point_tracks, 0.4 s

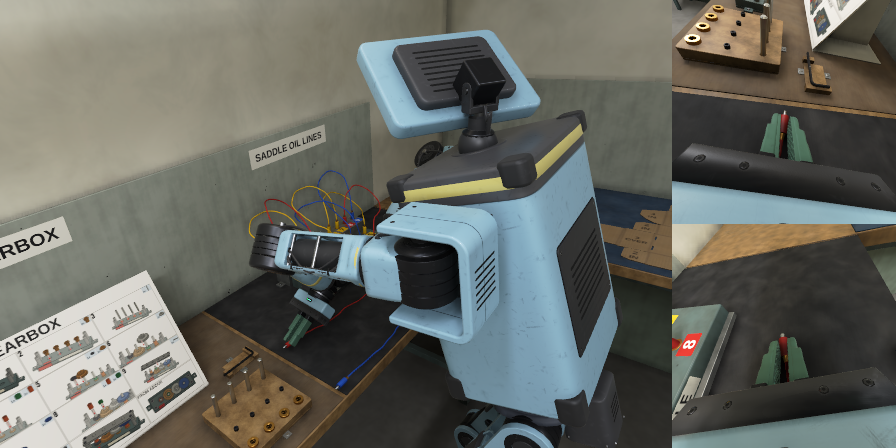R 249 115 1414, 42 16 89, 88 15 -45, 12. L -114 294 1111, -53 81 -25, -70 -26 67, 11. Base. Camera 760, -8 -90 -44
0: (401.2, 254.7, 1.307)
1: (407.2, 257.5, 1.421)
2: (416.5, 259.3, 1.407)
10: (316.1, 298.2, 1.140)
11: (286.7, 335.6, 1.121)
12: (294.3, 340.9, 1.100)
base: (0.000, 0.000, 0.000)

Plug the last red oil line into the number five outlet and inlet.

0: (400.3, 243.8, 1.282)
1: (407.2, 251.5, 1.392)
2: (413.2, 252.7, 1.383)
10: (316.8, 283.1, 1.128)
11: (291.4, 323.2, 1.114)
12: (296.4, 326.5, 1.100)
